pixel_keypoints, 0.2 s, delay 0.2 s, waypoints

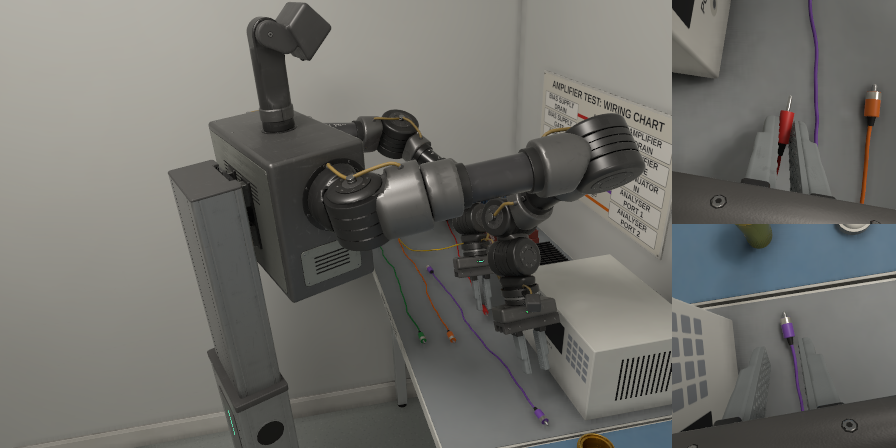R 379 268 1008, 19 98 -2, -97 19 -14, 26. L 357 195 1280, 13 99 -3, -99 13 0, 11. Base. Camera 836, -11 -89 -45

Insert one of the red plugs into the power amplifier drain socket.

R684617499 L630551446639629445648624449 B500500500
